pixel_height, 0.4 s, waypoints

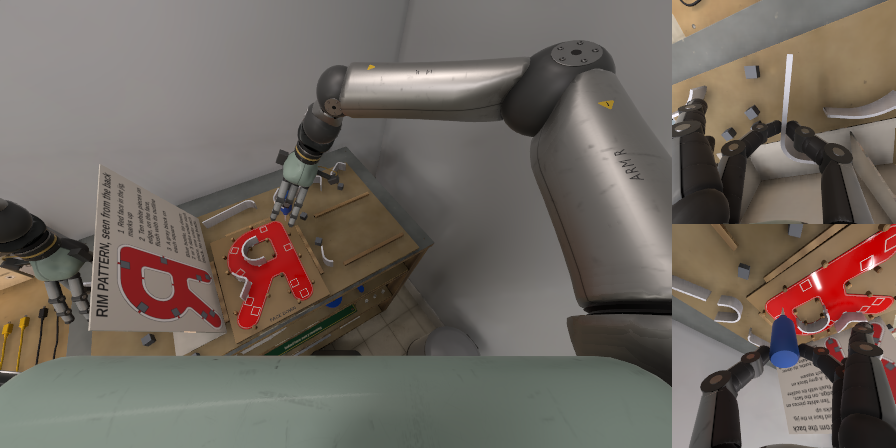R -131 463 416, -45 89 -1, 0 -2 -100, 28, tips 0 -23 144, 23 84 143, 0 23 146, -23 77 145. L -585 552 207, 0 100 -9, -11 9 99, 1, tips 0 10 145, 23 -89 140, 0 -8 146, -23 -89 139. Base. Head 0 55. Camera 673, 0 82 57, 100 0 0

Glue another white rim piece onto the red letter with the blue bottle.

R286194210500500500485t500508497i500505496m500487495r500500500 L097279129500500500499t500495497i500508504m500509496r500510506
